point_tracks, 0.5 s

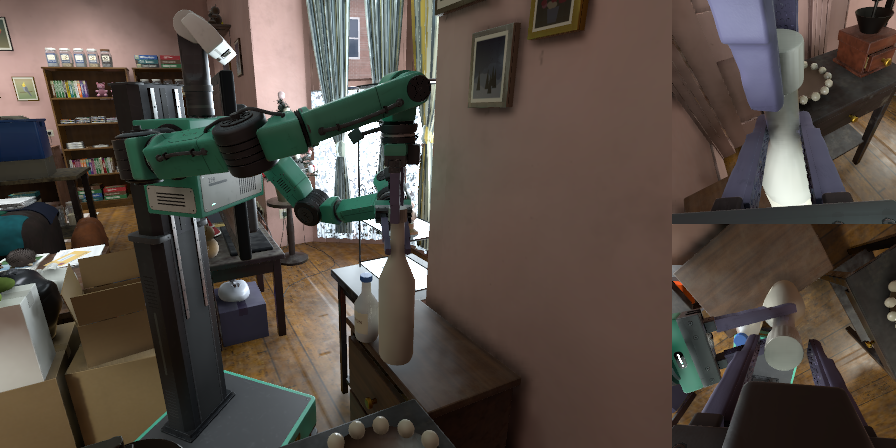R 121 -21 745, 3 95 30, -29 29 -91, 47. L 124 49 761, -4 65 -76, -100 1 6, 28. Camera 555, -3 -95 -30
0: (397.0, 151.0, 0.710)
1: (398.3, 207.9, 0.776)
2: (393.6, 217.0, 0.715)
10: (392.0, 210.1, 0.853)
11: (384.7, 247.1, 0.763)
12: (408.4, 246.9, 0.760)

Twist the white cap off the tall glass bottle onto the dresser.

0: (367.0, 157.6, 0.730)
1: (397.6, 207.4, 0.776)
2: (392.7, 216.4, 0.714)
10: (391.6, 209.2, 0.853)
11: (391.1, 245.9, 0.762)
12: (401.1, 245.8, 0.761)
